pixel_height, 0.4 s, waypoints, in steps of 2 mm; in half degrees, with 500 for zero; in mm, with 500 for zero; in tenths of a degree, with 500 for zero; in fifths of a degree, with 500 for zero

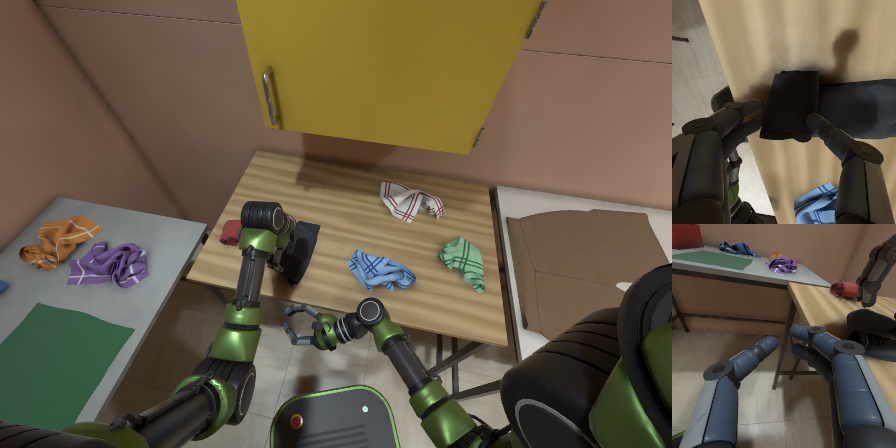R -130 795 245, -92 21 34, 29 -26 92, 14, tips 0 -16 145, 12 15 147, -12 15 147. L -154 755 413, -9 98 -17, 44 20 88, 50, tips 0 34 146, 12 -33 147, -12 -33 147. Base. Head -9 54. Camera 1595, 0 82 58, 100 0 0

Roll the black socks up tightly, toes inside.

R288318400t500499501i500500500m500499500 L282260418509500495514t500508500i500491500m500491500 B500500500 E500500
